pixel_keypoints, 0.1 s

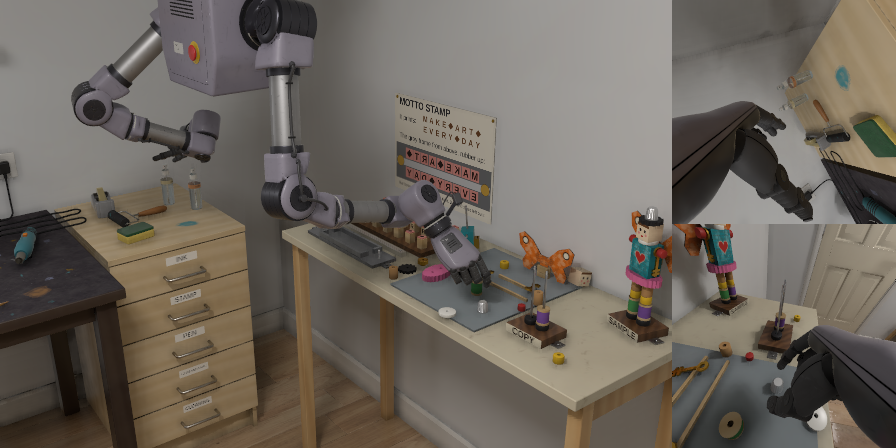R 316 125 1737, 37 74 55, 42 39 -82, 24, tips 15 19 125, 23 73 126, 5 44 74, -11 40 66, -27 38 59. L -495 -195 2242, -89 37 27, -23 13 -96, 96, tips 15 12 123, 26 -105 124, 5 -106 125, -16 -106 122, -40 -102 103. Base. Camera 1643, -3 -93 -37

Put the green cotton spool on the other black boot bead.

R622513530632563528643578525t500500500i500500500m500500500r500500500l500500500 L365374500321400500339397500 B500500500
